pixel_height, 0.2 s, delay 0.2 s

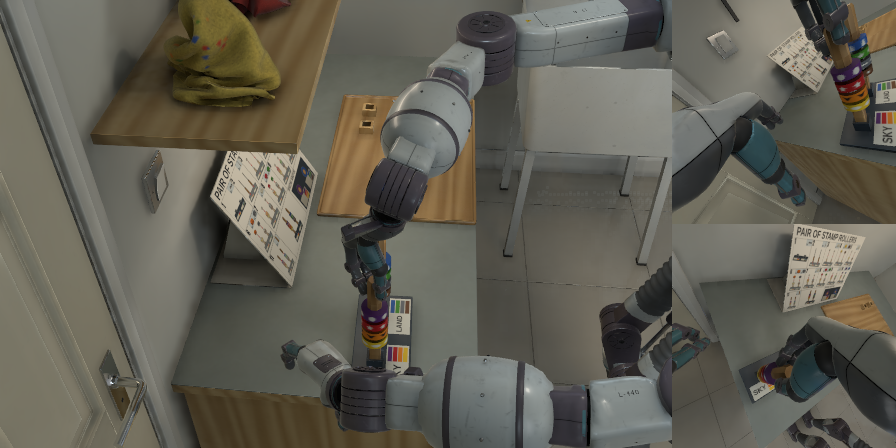R 31 986 913, 17 94 -29, -47 33 82, 21, tips 20 38 153, 34 78 154, 8 81 154. L -71 1080 758, -15 97 20, 57 25 -78, 119, tips 22 14 152, 30 -130 154, 6 -130 154. Base. Camera 1225, -3 67 74, 100 4 0

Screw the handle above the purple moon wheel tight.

R373286240499500499511t500493500i500508500m500506500 L319388145m500500500 B500500500
